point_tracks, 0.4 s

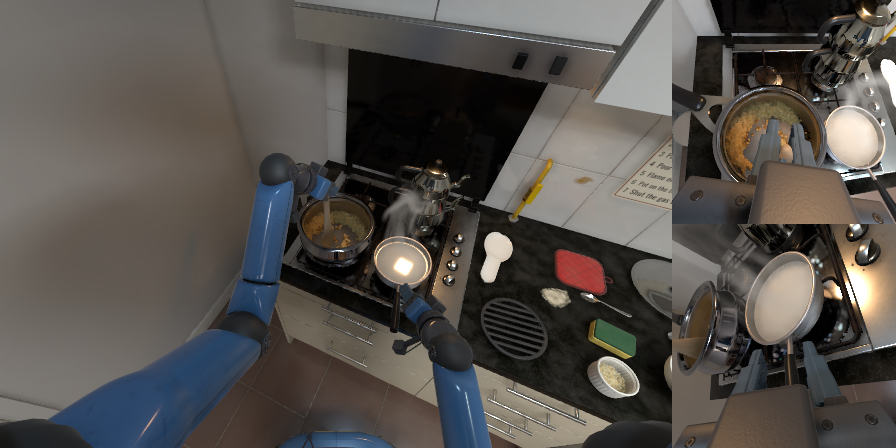R 197 185 773, -8 -26 96, 76 61 22, 42. L -14 -94 791, 45 4 89, 77 49 -41, 14. Base. Head 0 50. Camera 911, 0 -64 -77
0: (428.4, 320.5, 0.657)
1: (402.5, 287.3, 0.766)
2: (419.3, 300.7, 0.780)
10: (305.5, 180.0, 0.684)
11: (334.7, 190.5, 0.784)
12: (325.0, 184.8, 0.798)
base: (0.000, 0.000, 0.000)
head: (0.001, 0.872)

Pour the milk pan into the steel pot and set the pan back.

0: (428.5, 320.5, 0.657)
1: (402.5, 287.3, 0.766)
2: (419.4, 300.7, 0.780)
10: (332.2, 183.6, 0.676)
11: (356.3, 192.7, 0.779)
12: (350.2, 189.2, 0.787)
head: (0.004, 0.871)
